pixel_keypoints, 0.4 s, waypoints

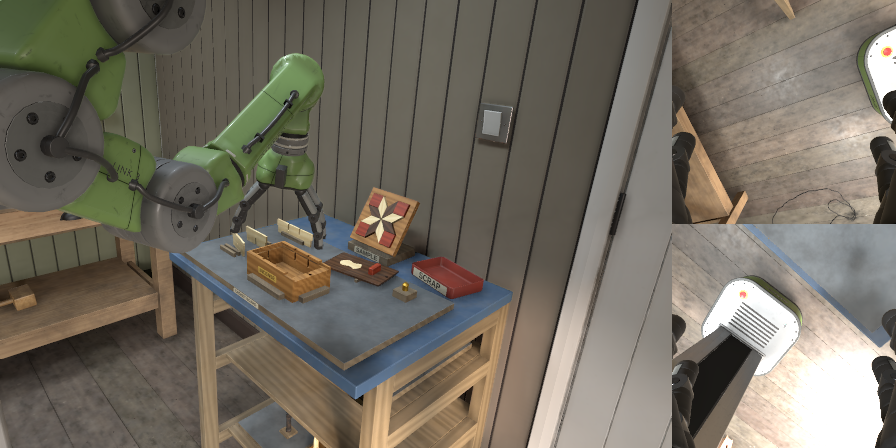R -99 9 841, -15 87 47, 98 19 -3, 126, tips 18 -74 147, 18 74 147, -18 74 147, -18 -74 147. L -574 -89 1032, 7 82 56, 33 51 -79, 126, tips 18 74 147, 18 -74 147, -18 -74 147, -18 74 147. Base. Camera 1347, 5 -94 -35

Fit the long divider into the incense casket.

R452412512405495510484518510 L217361510234461509242417508 B567537500
